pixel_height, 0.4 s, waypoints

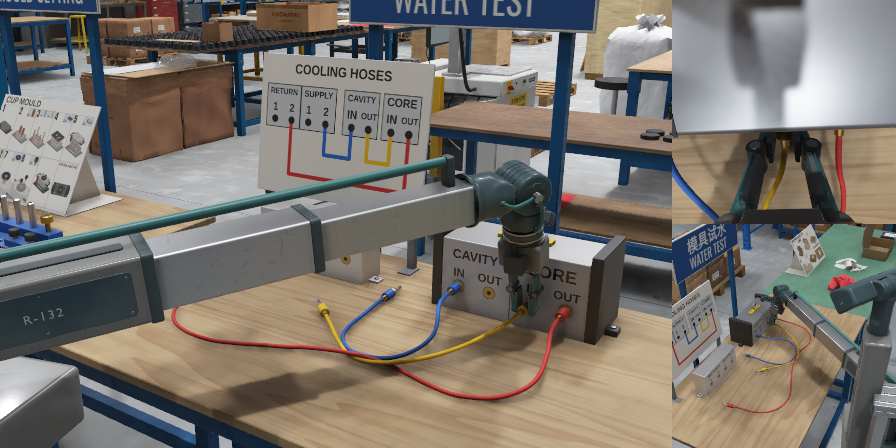R 318 549 1198, 15 97 21, 82 0 -57, 17. Base. Camera 610, 0 32 95, 100 1 0

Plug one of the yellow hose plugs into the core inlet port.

R529298061501500498483 B500500500
